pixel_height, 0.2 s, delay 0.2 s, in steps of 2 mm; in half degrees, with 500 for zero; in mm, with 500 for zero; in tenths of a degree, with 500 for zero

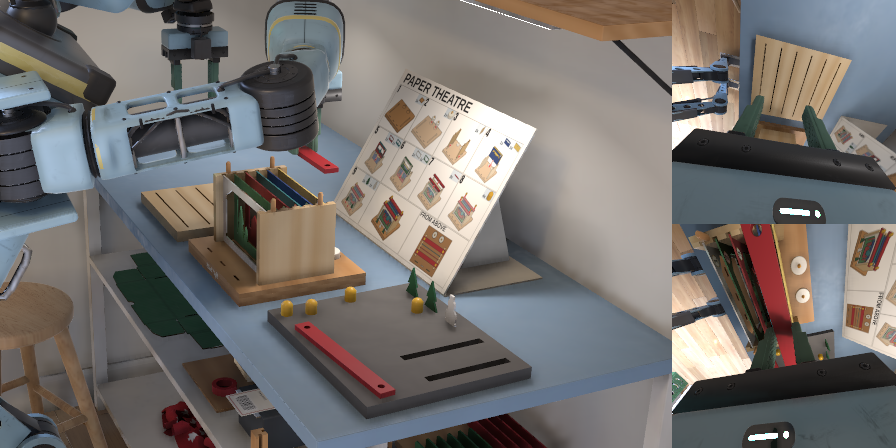R -36 535 1711, 0 100 -1, 90 0 44, 23. L -241 534 1990, -1 100 0, 90 1 43, 55. Base. Camera 1535, 1 36 93, 100 -3 0

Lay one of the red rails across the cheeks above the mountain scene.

R297161482501500500478 L194094501500500500500 B500500500
